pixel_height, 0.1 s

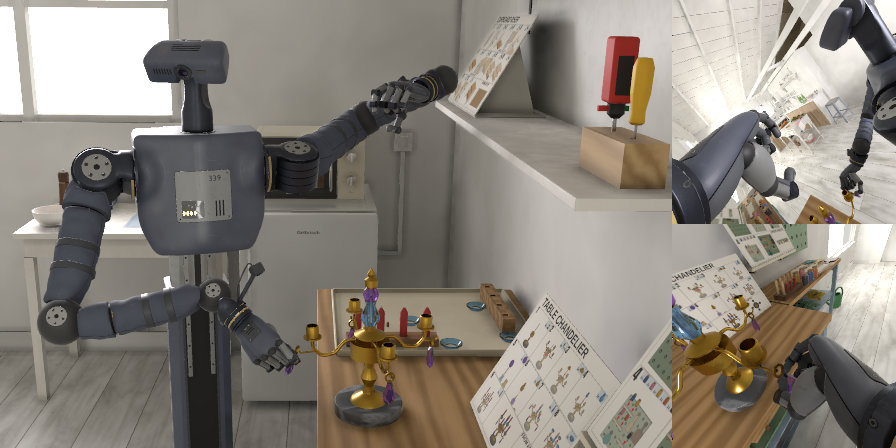R -75 692 1456, 67 69 27, 34 3 -94, 1, tips 18 34 107, 19 56 108, 6 44 68, -10 41 60, -22 40 55. L 102 222 1672, -44 77 -47, 53 64 55, 33, tips 15 -14 110, 15 -80 110, 7 -44 74, -9 -40 66, -21 -39 60. Base. Camera 829, 0 26 97, 100 -1 0

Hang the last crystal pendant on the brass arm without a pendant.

R299361132500500500499t500502499i500497498m500500500r500500500l501500500 L380122607500500500499i500500500m500500500r500500499l500500500 B500500500
